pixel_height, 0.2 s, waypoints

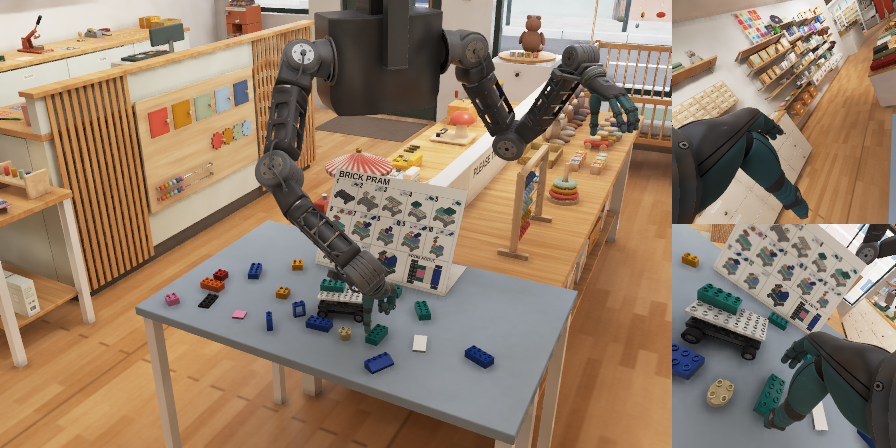R 81 901 1370, -2 100 3, 49 -1 87, 78, tips 15 0 124, 24 94 125, 6 93 125, -10 40 66. L 675 492 1581, 10 94 -33, -30 34 89, 96, tips 15 12 123, 21 -106 124, 4 -106 125, -13 -107 122. Base. Camera 959, -1 42 91, 100 2 0

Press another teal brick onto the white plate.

R375323043499502500500t500500500i500500500r500500500 L608129467500500500500 B500500500
